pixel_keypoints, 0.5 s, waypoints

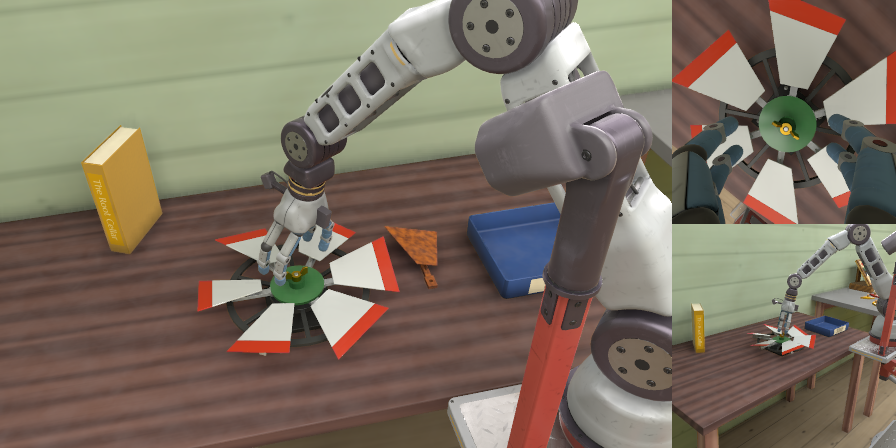R -73 56 1132, -16 74 65, 60 -46 66, 101, tips 19 -59 147, 18 58 147, -18 59 147, -18 -58 147. Base. Camera 884, -4 -78 -63

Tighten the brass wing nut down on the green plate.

R457469504461574508456523497t500513500i500479490m500479491r500521490 B500500500
